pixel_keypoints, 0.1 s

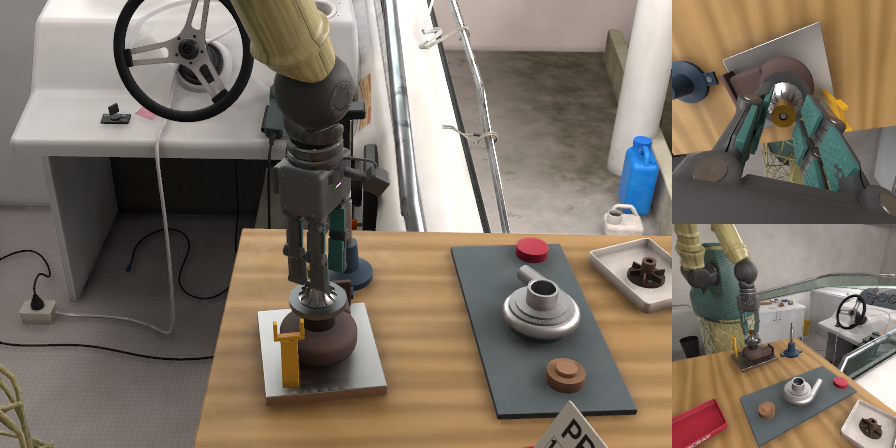R -23 48 1086, 1 84 54, -47 48 -74, 33. Base. Camera 1597, 0 -84 -54

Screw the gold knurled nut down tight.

R479429500482538503479575498 B500500500
